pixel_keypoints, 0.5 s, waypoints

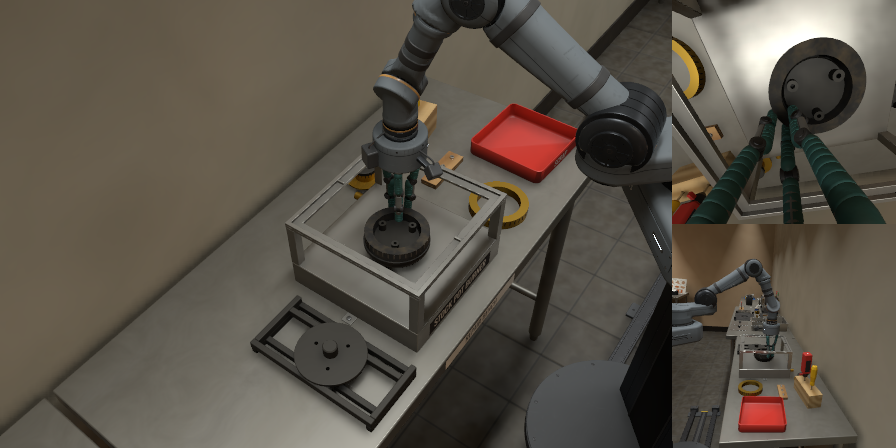R 128 -30 1374, 6 69 72, -15 72 -68, 20. Base. Camera 1087, -7 -69 -72

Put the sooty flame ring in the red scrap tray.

R574340454574407455571422460 B500500500
